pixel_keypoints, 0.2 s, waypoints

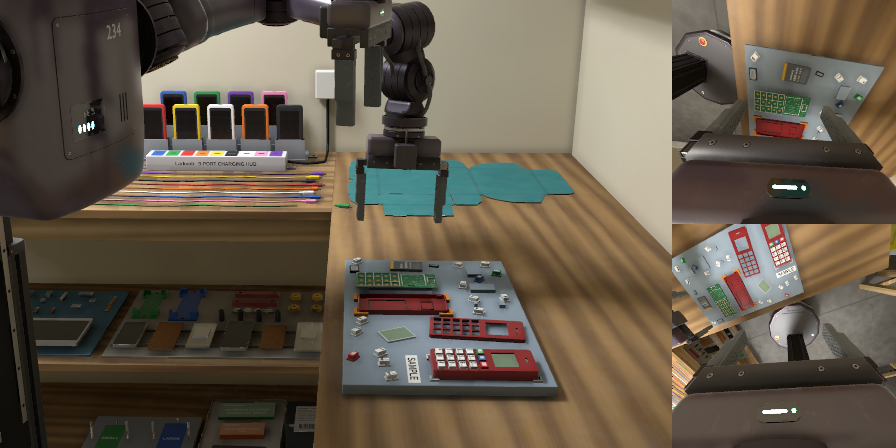R 28 -139 1005, 0 95 32, -29 30 -91, 110. L 99 -16 1342, -4 98 22, 100 3 4, 110. Base. Camera 530, 0 -95 -32

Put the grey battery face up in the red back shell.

R524166500536309500507339500 L570363500609478502527474508 B500500500
